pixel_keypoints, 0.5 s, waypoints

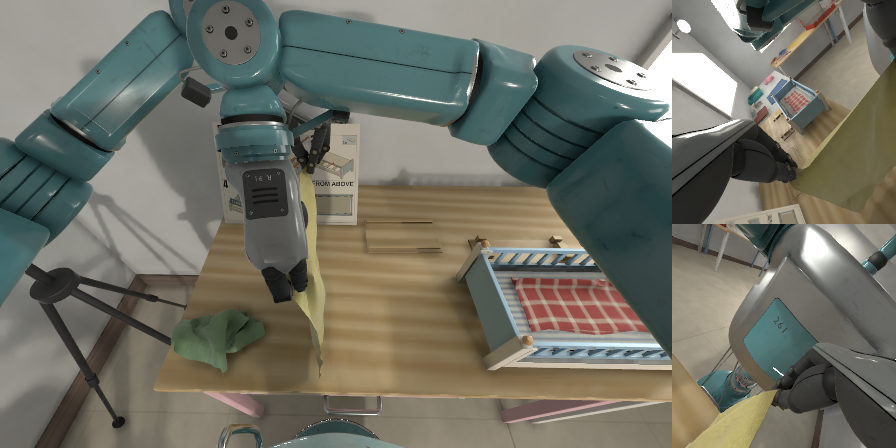R -48 64 299, 0 66 75, 14 74 -66, 0, tips 16 42 125, 21 51 126, 6 46 125. L -47 -100 442, 0 66 75, -100 1 0, 0, tips 15 -45 125, 22 -51 126, 5 -47 126. Base. Head 0 49. Camera 1419, 0 -66 -75

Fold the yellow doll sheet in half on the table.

R439468500457569505457597495t502530485i497479490m499491495 L463297500465409500477409500t506461479i496527486m501513492
